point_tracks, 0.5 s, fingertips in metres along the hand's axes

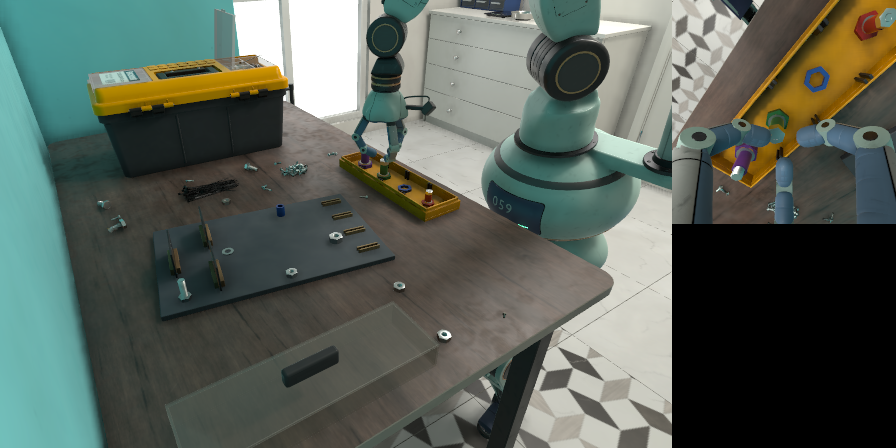R 105 -147 971, 3 85 53, -72 38 -58, 30, tips 0 -23 133, 20 11 132, -20 12 132. Base. Camera 453, -1 -85 -53
0: (384.3, 102.2, 0.908)
1: (390.0, 153.0, 0.986)
2: (375.0, 159.7, 0.957)
3 thumb: (0.000, -0.023, 0.133)
4 index: (0.020, 0.011, 0.132)
5 middle: (-0.020, 0.012, 0.132)
base: (0.000, 0.000, 0.000)

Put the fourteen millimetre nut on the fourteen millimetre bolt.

0: (367.4, 109.2, 0.814)
1: (376.9, 165.8, 0.887)
2: (355.6, 171.4, 0.867)
